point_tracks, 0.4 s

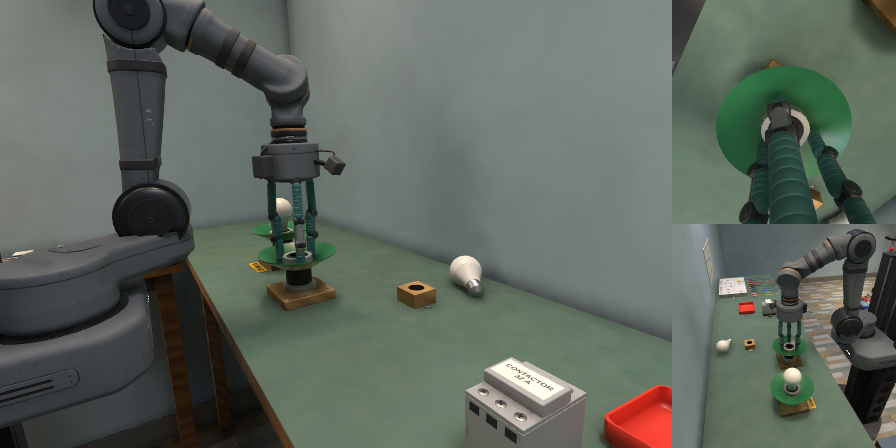R -72 53 701, 5 98 21, -27 -19 94, 52. Camera 281, -6 -98 -21
0: (291.8, 187.0, 0.676)
1: (299.8, 256.6, 0.667)
2: (293.0, 246.6, 0.735)

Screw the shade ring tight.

0: (291.8, 186.9, 0.676)
1: (300.6, 257.7, 0.659)
2: (292.4, 246.0, 0.741)
